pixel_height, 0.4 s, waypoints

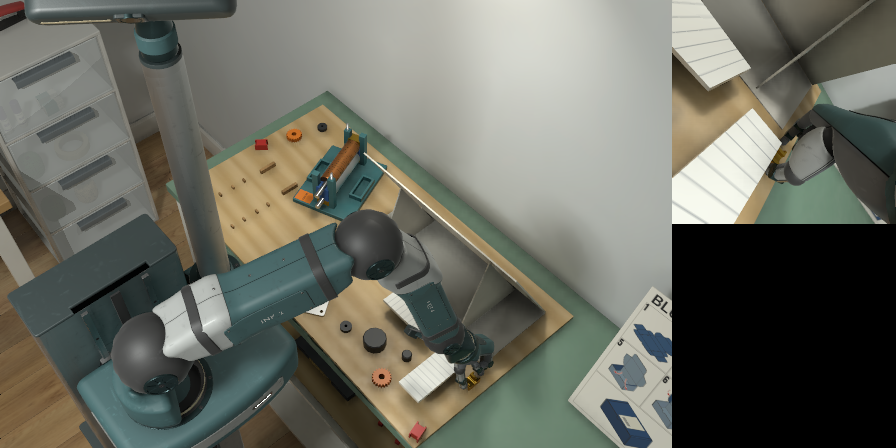R 238 1439 744, 1 96 -27, 76 17 63, 21, tips 15 23 124, 15 74 126, 6 43 74. Base. Camera 1467, -2 78 62, 100 2 0

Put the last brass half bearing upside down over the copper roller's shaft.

R470377027500500501490t500506500i500491499m500500500 B500500500
